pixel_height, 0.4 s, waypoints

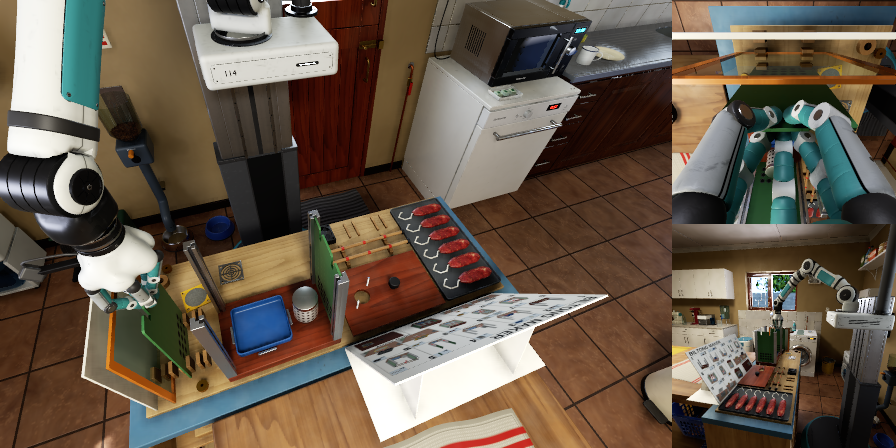R -298 503 262, 0 100 0, 55 0 84, 5, tips 0 -17 147, 14 -7 147, 7 7 151, -4 4 150, -10 -5 151. Base. Camera 757, 3 76 65, 100 -4 0

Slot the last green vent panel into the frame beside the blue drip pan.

R127244392504503494531t500526482i467514474m473465464r524467467l535513466 B500500500
